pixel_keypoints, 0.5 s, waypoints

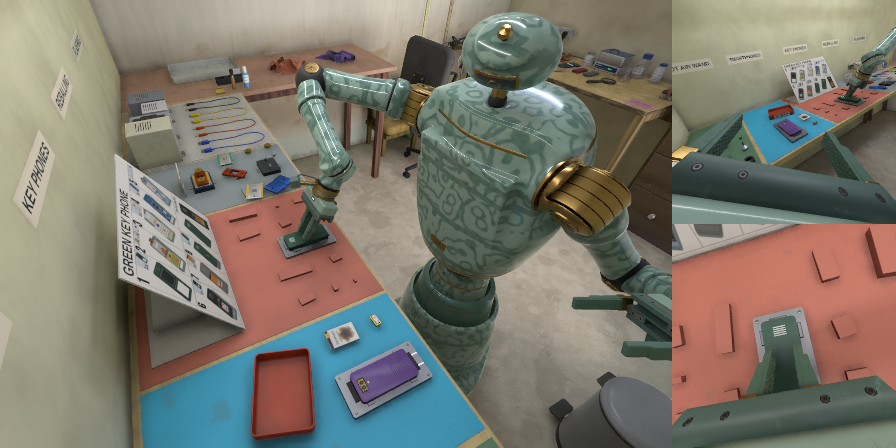R -86 21 934, -43 80 42, -44 -60 67, 25. L 416 155 526, -100 1 9, 8 -31 95, 110. Base. Camera 675, 0 -75 -66

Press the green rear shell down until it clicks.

R485457500471519502465504502 L846649498739615499796689499 B500500500
